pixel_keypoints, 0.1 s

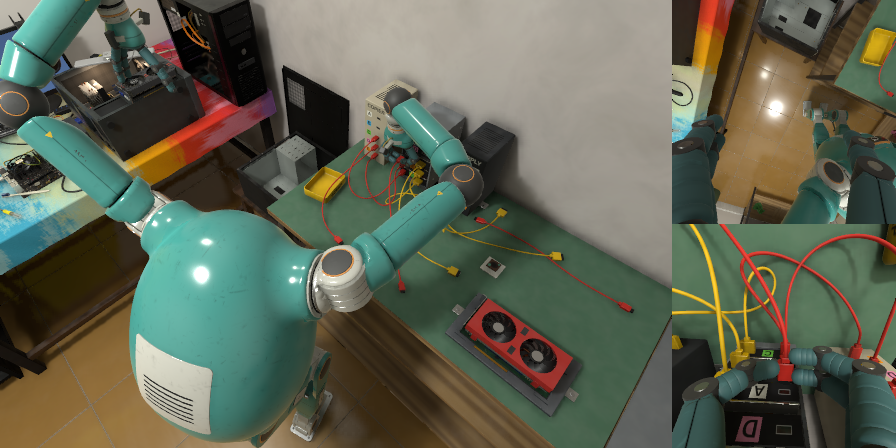R 195 -191 1182, 16 52 84, -78 -46 43, 9, tips 0 -13 128, 12 13 129, -12 14 130. L -461 -350 936, 4 62 79, 91 30 -28, 126, tips 0 75 145, 12 -74 147, -12 -74 147. Base. Camera 1722, -4 -62 -79

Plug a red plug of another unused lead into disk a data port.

R561364501565407503560403499t500507495i500495497m500493497 L288210500 B500500500
